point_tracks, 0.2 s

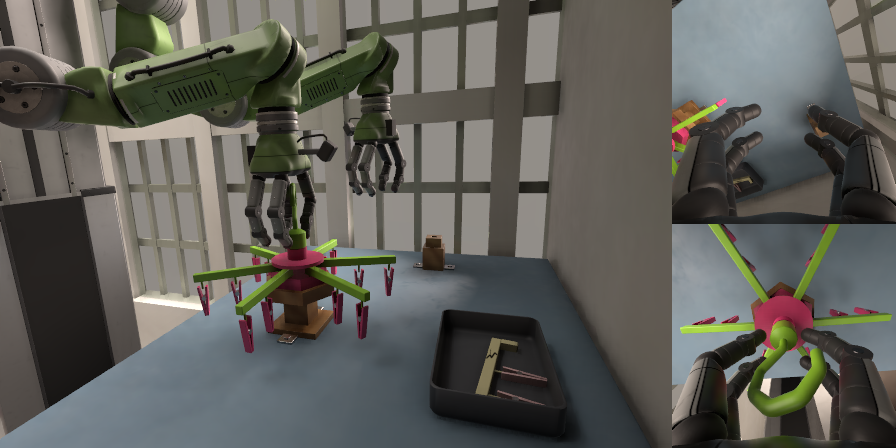R -77 15 580, 5 98 21, -40 21 -89, 38, tips 18 -27 147, 18 27 146, -18 27 146, -18 -27 146. L 86 -78 796, 4 98 21, 76 -17 62, 52, tips 19 34 147, 18 -34 147, -18 -34 147, -18 34 146. Base. Camera 283, -5 -98 -21
0: (278.8, 153.2, 0.555)
1: (294.2, 228.7, 0.606)
2: (274.6, 237.6, 0.554)
3: (0.018, -0.027, 0.147)
4: (0.018, 0.027, 0.146)
5: (-0.018, 0.027, 0.146)
6: (-0.018, -0.027, 0.146)
10: (374.8, 127.1, 0.771)
11: (387.7, 184.2, 0.819)
12: (363.9, 187.9, 0.774)
13: (0.019, 0.034, 0.147)
14: (0.018, -0.034, 0.147)
15: (-0.018, -0.034, 0.147)
16: (-0.018, 0.034, 0.146)
base: (0.000, 0.000, 0.000)

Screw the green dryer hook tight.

0: (277.3, 153.1, 0.546)
1: (284.2, 229.8, 0.599)
2: (282.8, 238.8, 0.543)
5: (-0.018, 0.026, 0.146)
10: (374.7, 127.0, 0.771)
11: (387.8, 184.1, 0.819)
12: (363.7, 187.9, 0.774)
15: (-0.018, -0.034, 0.146)
